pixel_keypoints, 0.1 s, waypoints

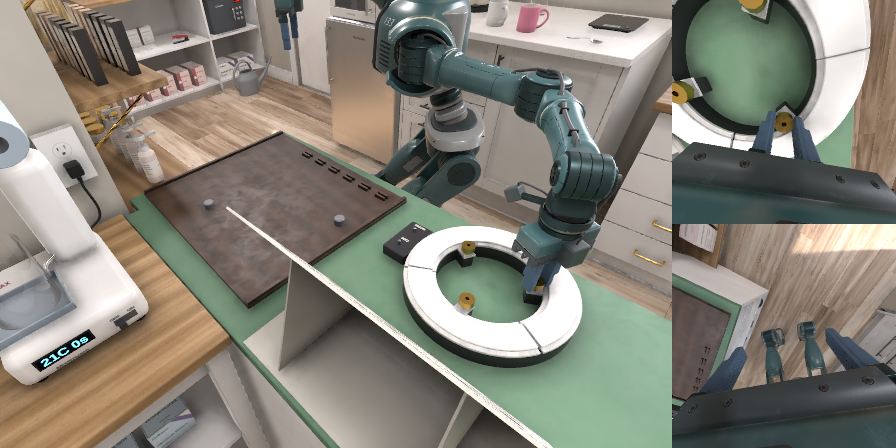R -136 -563 1166, 5 76 65, 11 -65 75, 110. L 338 95 642, 5 76 65, 94 -25 22, 24. Base. Camera 559, -5 -76 -65

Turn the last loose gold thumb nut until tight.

R449157500 L721501501711575503684589499 B500500500
